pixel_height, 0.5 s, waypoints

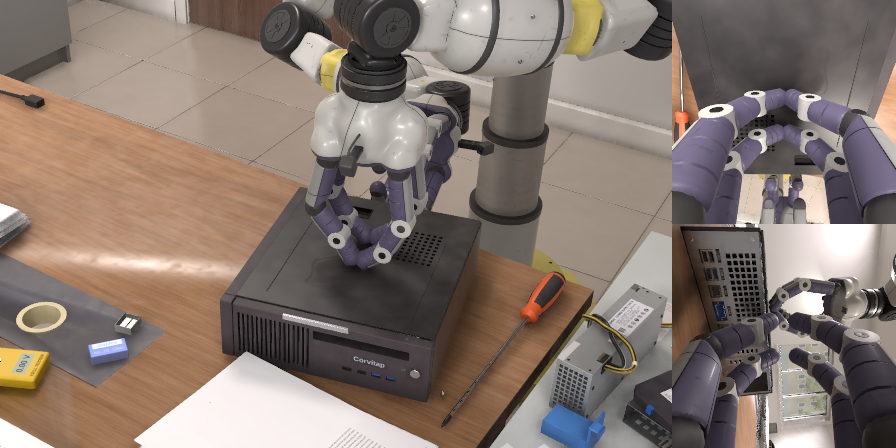R 115 815 1369, -32 -11 -94, 4 -99 11, 14, tips 29 -20 234, 29 20 234, -29 20 234, -29 -20 234. L 59 813 1191, 0 100 0, -95 0 31, 0, tips 29 11 233, 29 -8 233, -29 -10 233, -29 9 233. Camera 930, 1 55 84, 100 -2 0

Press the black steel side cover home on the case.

R397179114500500500499t500500500i500500500m500501500r500501500 L364247109501500499501t500473486i500540477m500539477r500460477
